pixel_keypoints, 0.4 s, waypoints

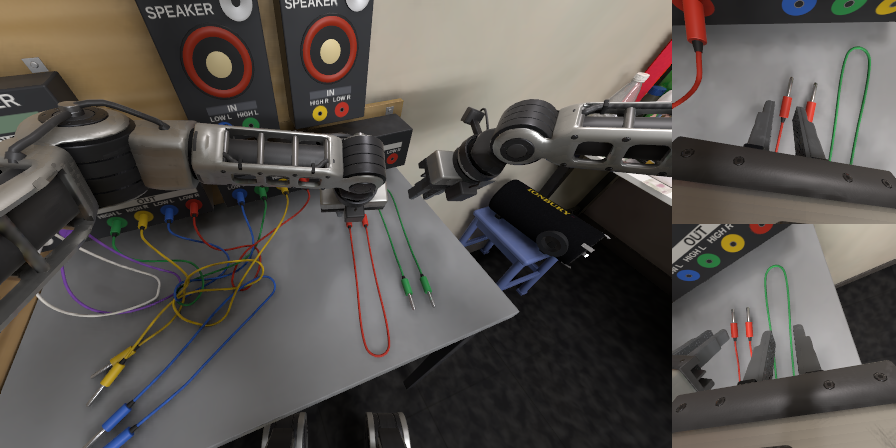R 169 -62 516, -31 25 92, 95 -1 33, 23. L 25 -28 542, -4 23 97, 100 -5 5, 23. Base. Head 0 49. Camera 1244, 0 -66 -75

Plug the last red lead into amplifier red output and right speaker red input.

R630411498 L518471575522495559502496560 B500500500
